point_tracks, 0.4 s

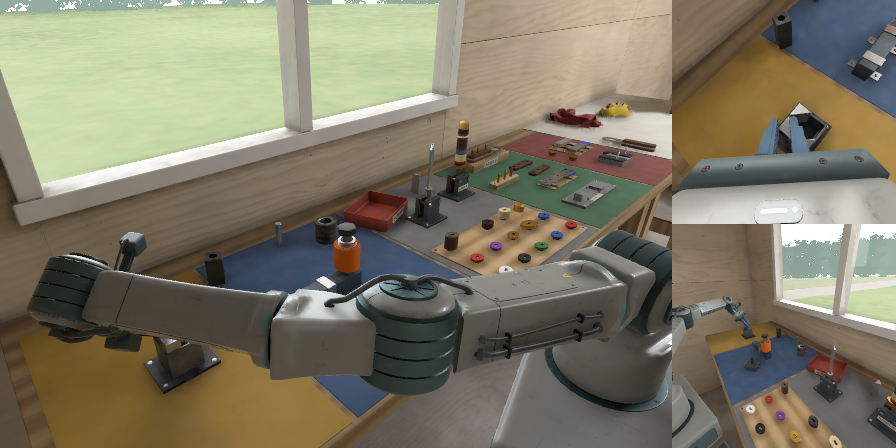R -273 159 688, 4 38 92, 100 4 -6, 15. Base. Camera 1381, -2 -89 -46
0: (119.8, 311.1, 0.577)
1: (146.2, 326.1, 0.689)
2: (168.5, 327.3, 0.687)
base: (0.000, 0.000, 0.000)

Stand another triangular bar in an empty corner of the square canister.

0: (120.3, 311.2, 0.577)
1: (142.0, 326.1, 0.689)
2: (172.6, 327.9, 0.687)
